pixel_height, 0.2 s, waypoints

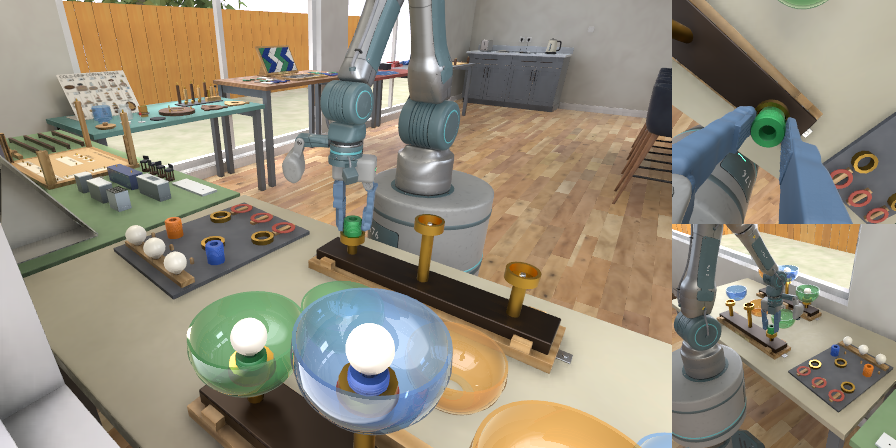R 22 371 759, 0 100 -1, -98 0 20, 36. Base. Camera 484, 0 44 90, 100 -1 0

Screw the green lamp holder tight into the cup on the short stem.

R344222113500520500491 B500500500
